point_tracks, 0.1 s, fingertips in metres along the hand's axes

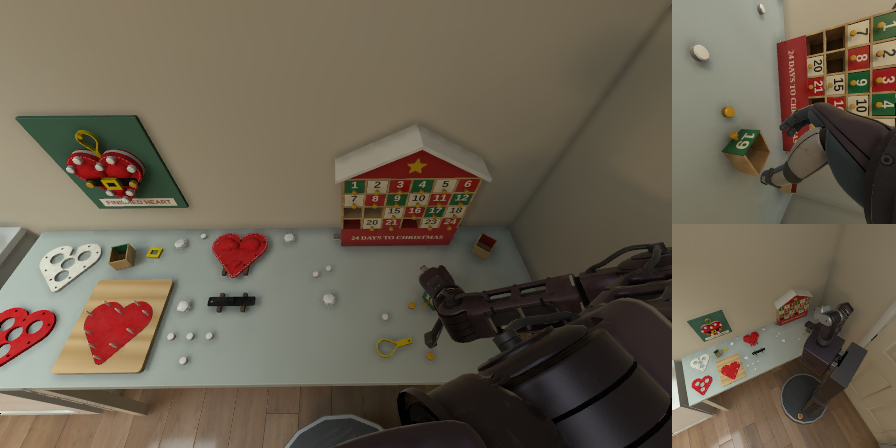R 244 154 719, 49 28 83, -51 -68 53, 59, tips 13 3 105, 20 75 106, 5 75 105, -8 34 56, -17 33 50. Base. Head -26 52. Camera 1522, 0 -62 -78
0: (425.1, 281.6, 0.620)
1: (449.0, 300.9, 0.698)
2: (426.2, 274.6, 0.740)
3 thumb: (0.013, 0.003, 0.105)
4 index: (0.020, 0.075, 0.106)
5 middle: (0.005, 0.075, 0.105)
6 ring: (-0.008, 0.034, 0.056)
7 little: (-0.017, 0.033, 0.050)
base: (0.000, 0.000, 0.000)
head: (-0.451, 0.902)

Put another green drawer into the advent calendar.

0: (424.6, 282.7, 0.623)
1: (448.5, 301.8, 0.701)
2: (425.7, 275.5, 0.743)
5 middle: (0.005, 0.076, 0.105)
7 little: (-0.018, 0.033, 0.050)
head: (-0.449, 0.901)
